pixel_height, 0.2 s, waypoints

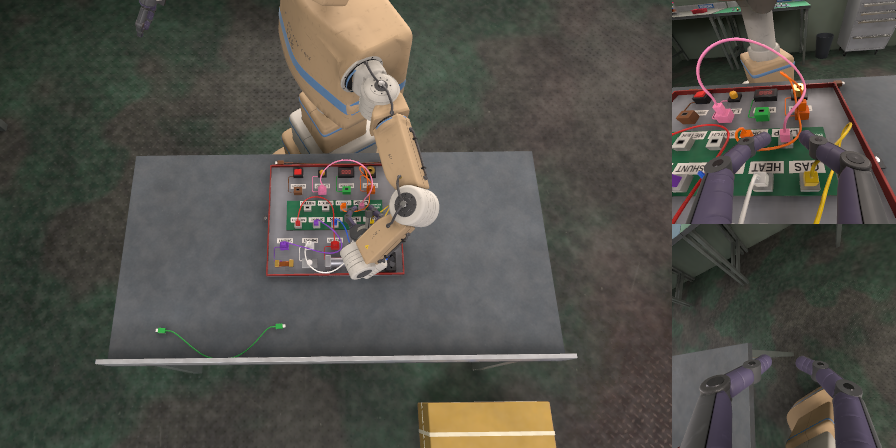R -569 1164 1029, -46 84 -30, 12 39 91, 27, tips 0 -22 146, 0 21 147. L 73 1368 539, -5 53 84, 100 3 4, 32, tips 0 25 147, 0 -23 147. Base. Camera 1437, 0 94 34, 100 0 0

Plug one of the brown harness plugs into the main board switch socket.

R145029269500499501501t500500500i500500499 L357206096498515506497t500497500i500500500 B500500500
